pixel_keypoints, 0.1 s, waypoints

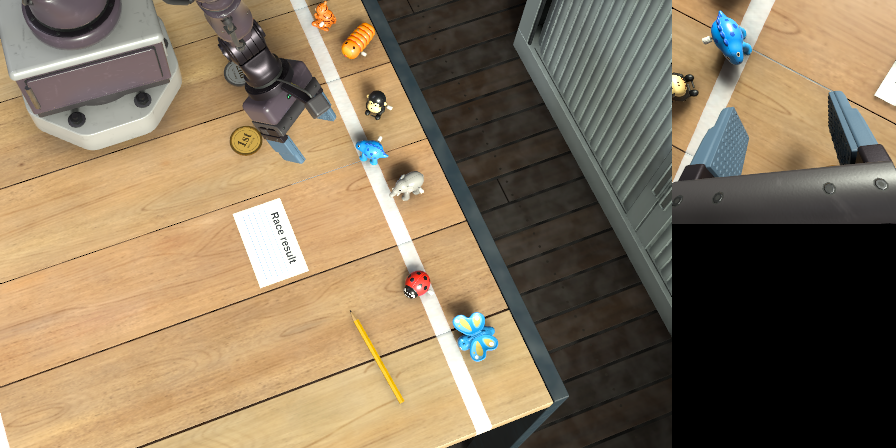R -42 -130 1371, 45 60 66, -54 77 -34, 71. Camera 1967, 1 -40 -92

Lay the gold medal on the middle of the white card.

R427274500485329500450397500
